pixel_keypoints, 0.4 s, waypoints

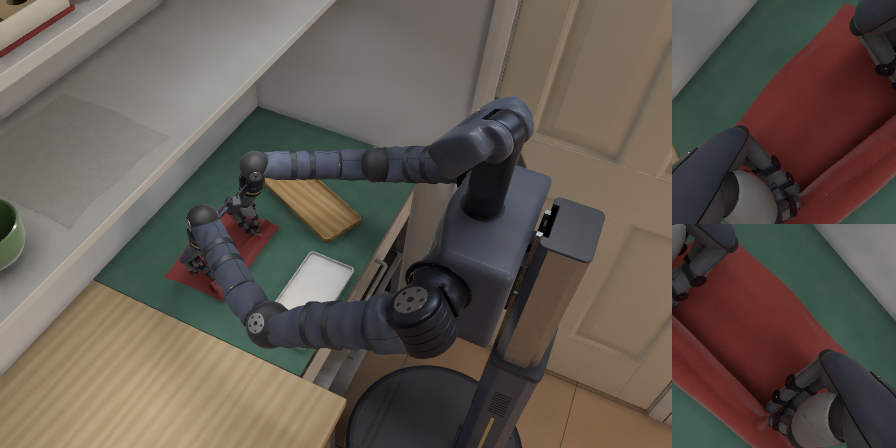R -220 13 1700, 38 71 59, -87 6 49, 0, tips 16 40 125, 25 49 125, 6 47 126, -10 43 56, -22 42 51. L -306 124 1602, 33 79 52, 75 11 -65, 0, tips 15 -33 123, 21 -45 124, 5 -41 122, -10 -43 56, -22 -42 51. Base. Camera 2105, 2 -67 -74

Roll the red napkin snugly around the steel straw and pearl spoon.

R397457500421506500415506500t502525489i496489495m499488493r500500500l501498501 L358517500382573500377571500t502482493i499510496m499505497r500500500l500500500 B500500500
